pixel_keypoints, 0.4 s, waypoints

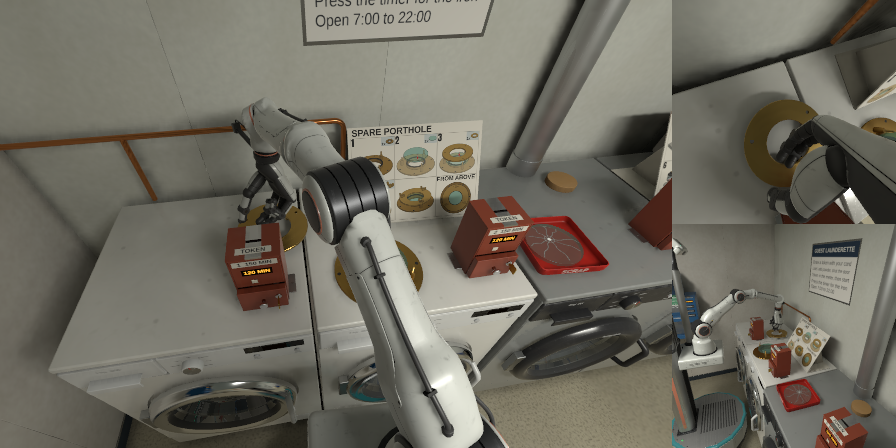R -236 -14 900, -51 84 19, 57 17 80, 46, tips 21 33 176, 33 100 178, 9 100 178, -14 57 94, -30 56 85. Base. Head -6 46. Camera 1587, 0 -70 -72

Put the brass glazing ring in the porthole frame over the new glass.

R438458537409506534428512539t500499500i500500500m500500499r500500500l500500499 B500500500
